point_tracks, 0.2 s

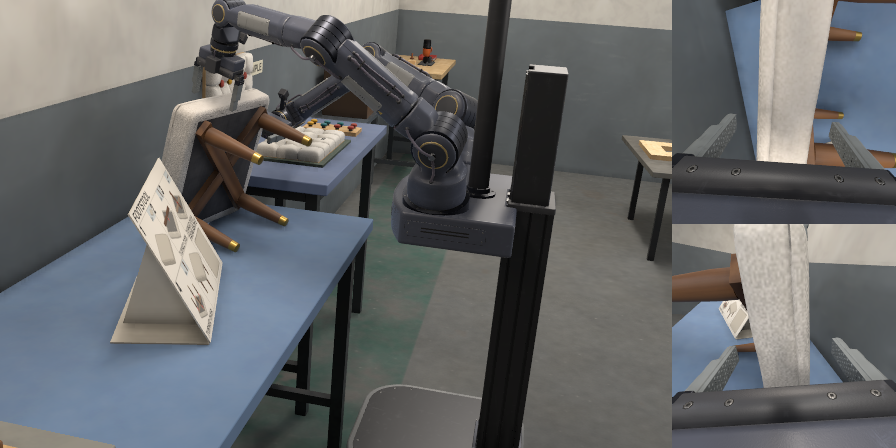R -239 -269 2286, -47 33 -82, -85 -43 31, 110. L -311 -325 2015, -24 84 49, 85 43 -32, 110. Base. Camera 734, 6 -95 -32
0: (274.6, 121.3, 2.384)
1: (271.1, 139.2, 2.266)
2: (234.6, 121.8, 2.306)
10: (221.7, 51.8, 1.956)
11: (234.0, 105.7, 1.994)
12: (193.7, 86.4, 2.035)
base: (0.000, 0.000, 0.000)

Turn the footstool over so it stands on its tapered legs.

0: (267.4, 124.2, 2.350)
1: (263.4, 142.6, 2.231)
2: (226.5, 124.9, 2.272)
10: (218.8, 66.5, 1.975)
11: (231.0, 119.7, 2.014)
12: (191.1, 100.3, 2.054)
